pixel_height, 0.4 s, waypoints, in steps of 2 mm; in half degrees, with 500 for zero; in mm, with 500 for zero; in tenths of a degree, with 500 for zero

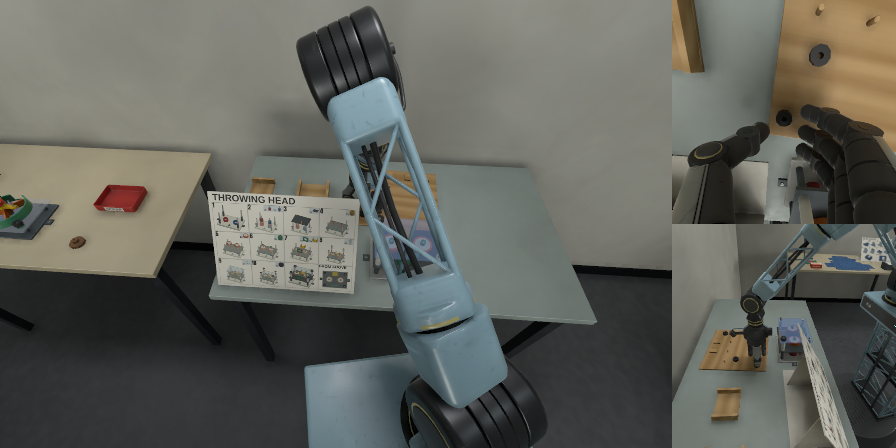R 98 826 734, 0 100 -1, 100 0 -2, 38, tips 0 -32 176, 30 30 178, 0 30 178, -30 29 178. Base. Camera 1713, 0 79 62, 100 0 0

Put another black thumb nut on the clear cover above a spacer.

R362211424501498500501t500500500i500500500m500500500r500500500
